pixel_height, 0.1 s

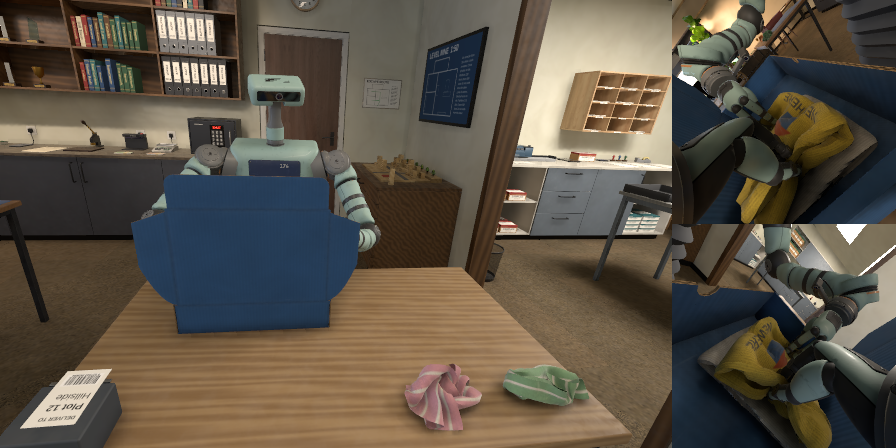R -178 521 830, 21 98 3, 97 -21 13, 1, tips 13 30 106, 19 43 106, 2 44 106. L -82 521 843, -2 100 0, 99 2 13, 2, tips 14 -28 105, 18 -43 106, 4 -42 105. Base. Camera 566, 2 35 94, 100 -5 0

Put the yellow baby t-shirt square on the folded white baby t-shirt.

R266287044500500501499t504535483i496479489m502489494 L300286044500500499498t502470487i498519490m500508496 B500500500
